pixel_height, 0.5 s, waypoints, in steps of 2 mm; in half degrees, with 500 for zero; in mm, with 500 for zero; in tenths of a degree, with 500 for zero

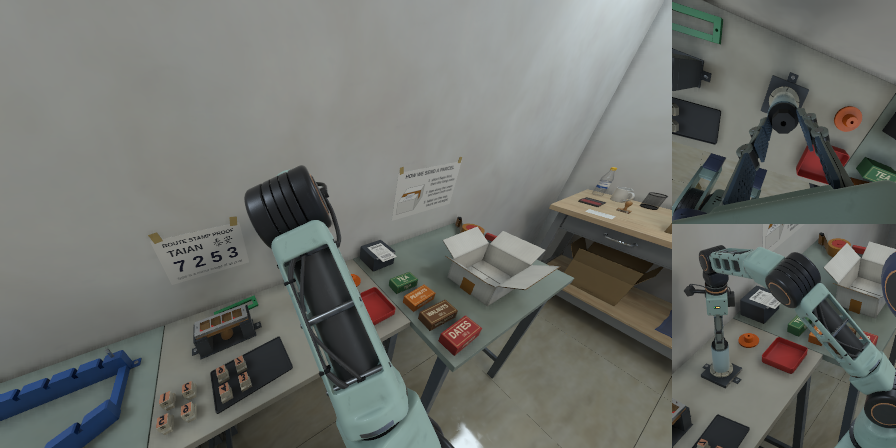R -92 529 599, 0 100 -1, 43 1 90, 44. Base. Camera 1540, 0 50 86, 100 0 0

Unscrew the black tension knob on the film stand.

R309267505500615500460
